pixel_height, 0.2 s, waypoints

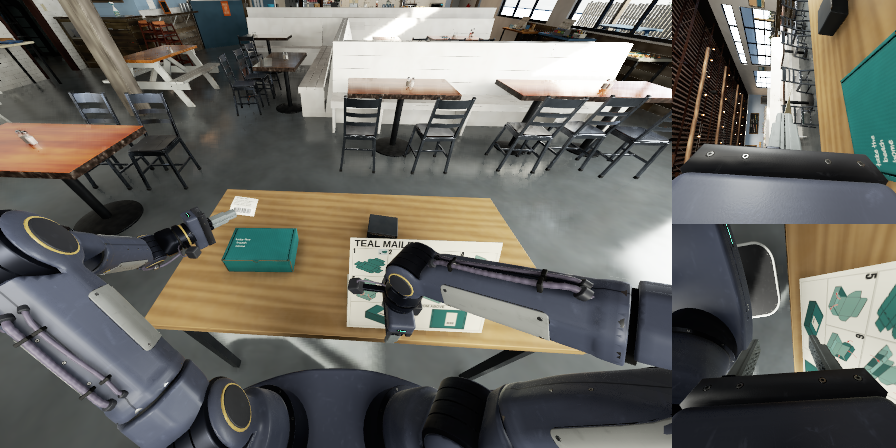R 121 532 202, -1 100 2, 6 -2 100, 70. L -323 475 501, 68 11 73, -8 99 -7, 0. Base. Head 0 46. Camera 744, 0 72 70, 100 0 0

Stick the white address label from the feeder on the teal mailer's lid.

R370303213506508505460 L240227216499506500500 B500500500 E500500
